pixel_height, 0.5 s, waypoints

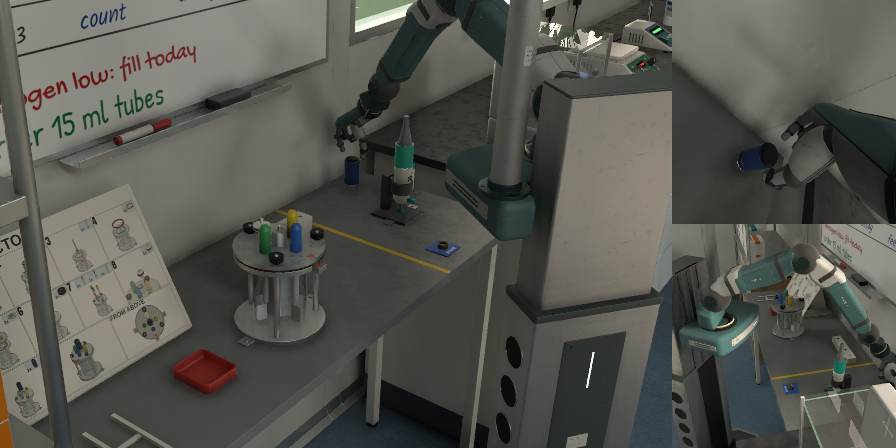R 62 853 2119, 12 98 13, -73 0 68, 35, tips 15 12 124, 15 81 126, 7 44 74. Base. Camera 956, 1 45 89, 100 -2 0

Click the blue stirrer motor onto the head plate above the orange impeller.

R351160074500500500499t500500500i500500500m500500500
